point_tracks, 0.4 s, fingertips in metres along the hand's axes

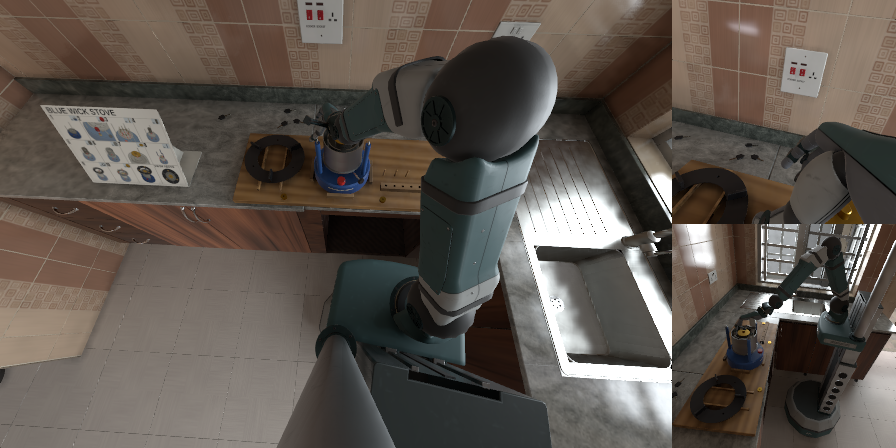R -68 -307 721, -53 14 83, 19 -94 28, 39, tips 15 10 125, 15 84 126, 7 44 73. Base. Head 12 67. Camera 831, 0 -39 -92
0: (333.6, 106.3, 0.621)
1: (311.9, 135.4, 0.713)
2: (315.9, 120.3, 0.730)
3 thumb: (0.015, 0.010, 0.125)
4 index: (0.015, 0.084, 0.126)
5 middle: (0.007, 0.044, 0.073)
base: (0.000, 0.000, 0.000)
head: (0.205, 1.172)

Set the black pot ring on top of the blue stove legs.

0: (308.7, 121.1, 0.674)
1: (286.0, 143.3, 0.755)
2: (290.0, 127.4, 0.770)
3 thumb: (0.015, 0.007, 0.125)
4 index: (0.015, 0.086, 0.126)
5 middle: (0.006, 0.044, 0.075)
